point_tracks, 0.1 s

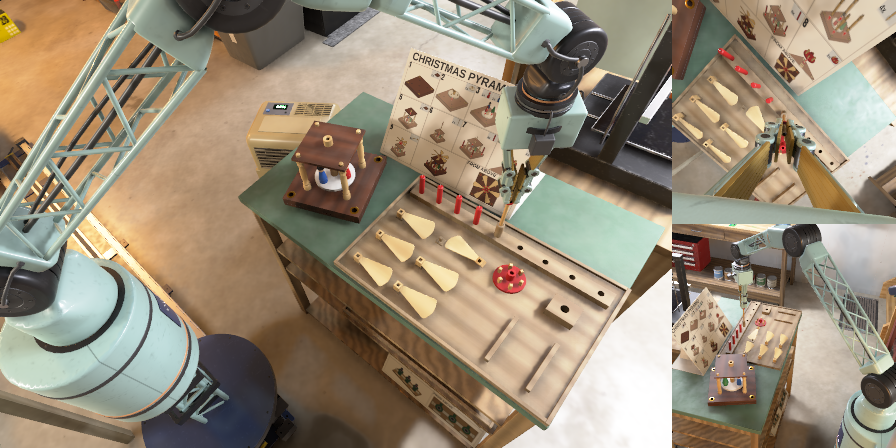R 372 -68 867, 13 57 81, 99 -2 -15, 7. Base. Camera 903, -13 -57 -81
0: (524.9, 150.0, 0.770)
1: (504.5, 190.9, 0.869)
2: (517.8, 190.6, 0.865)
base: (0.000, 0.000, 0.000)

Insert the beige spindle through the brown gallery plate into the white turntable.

0: (525.1, 149.5, 0.769)
1: (506.3, 190.4, 0.867)
2: (516.3, 190.2, 0.865)
